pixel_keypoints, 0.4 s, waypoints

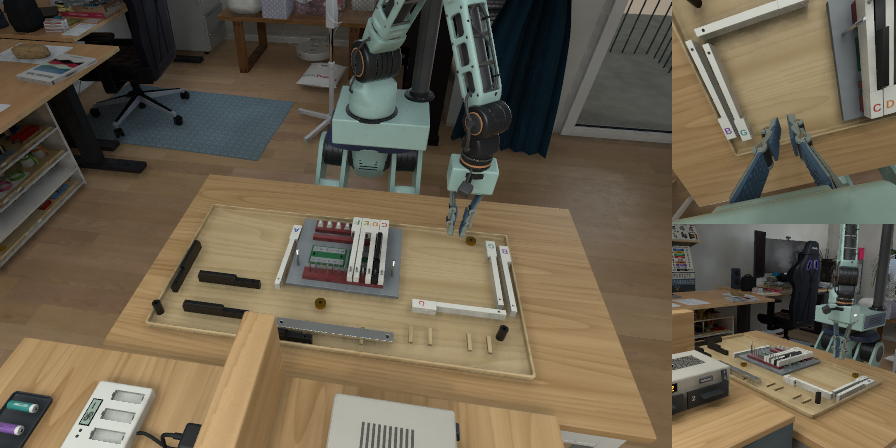R 288 7 1006, -1 74 67, -99 -12 11, 15. Base. Camera 779, 0 -74 -68

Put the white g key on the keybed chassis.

R668450542662509540648506539 B500500500
